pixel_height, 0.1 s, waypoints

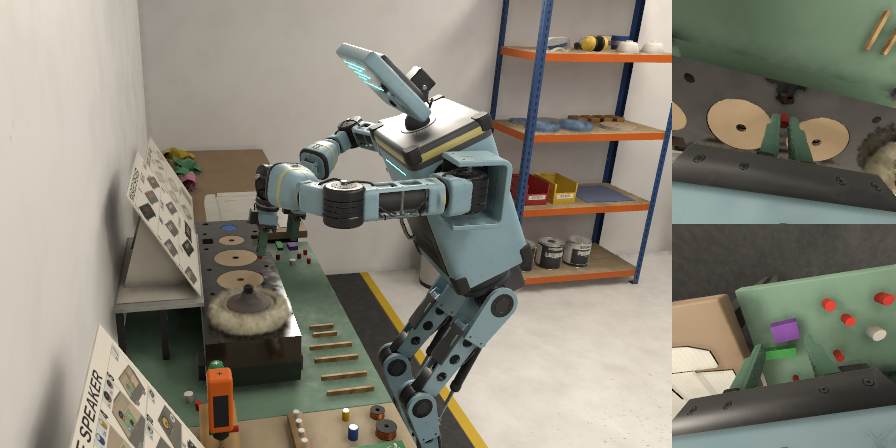R -130 782 2037, -13 99 -5, 33 0 -95, 54. L -186 657 1584, -14 99 -3, 23 0 -97, 12. Base. Camera 835, 1 34 94, 100 -3 0

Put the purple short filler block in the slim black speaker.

R291236041500500500500 L260249178500499500488 B500500500
